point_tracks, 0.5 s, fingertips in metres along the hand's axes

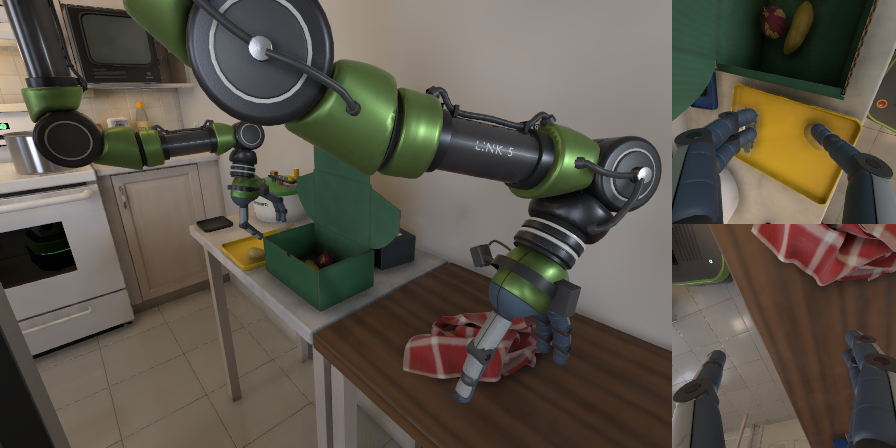R 208 169 409, 2 93 36, 91 -17 39, 126, tips 0 -75 146, 12 74 147, -12 74 147. L -176 3 916, 39 78 48, -64 61 -47, 59, tips 0 39 145, 12 -38 147, -12 -38 147. Base. Camera 436, -2 -93 -36
0: (529.8, 277.3, 0.366)
1: (463.8, 387.7, 0.381)
2: (551.5, 346.8, 0.438)
3 thumb: (0.000, -0.075, 0.146)
4 index: (0.012, 0.074, 0.147)
5 middle: (-0.012, 0.074, 0.147)
10: (245.0, 186.5, 0.858)
11: (257.5, 233.6, 0.897)
12: (279.2, 215.2, 0.935)
13 thumb: (0.000, 0.039, 0.145)
14 index: (0.012, -0.038, 0.147)
15 middle: (-0.012, -0.038, 0.147)
base: (0.000, 0.000, 0.000)

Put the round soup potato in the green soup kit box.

0: (529.9, 277.3, 0.365)
1: (463.8, 387.8, 0.381)
2: (551.6, 346.9, 0.438)
10: (242.4, 189.3, 0.864)
11: (253.9, 237.6, 0.890)
12: (269.5, 220.6, 0.950)
